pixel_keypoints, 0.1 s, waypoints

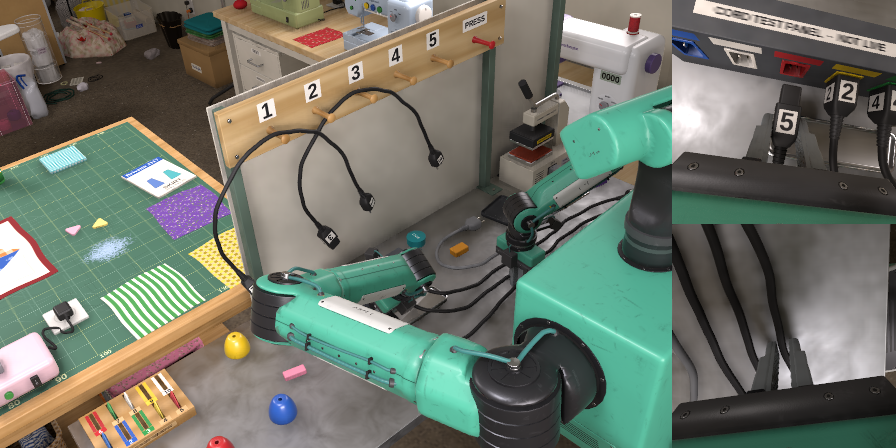R 438 141 1624, 11 80 59, 55 45 -70, 13. L 109 194 1535, -22 49 85, 77 -44 46, 25. Base. Camera 1127, -10 -80 -59

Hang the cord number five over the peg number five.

R682528500677583497683589503 L563594500550623497543629504 B500501500
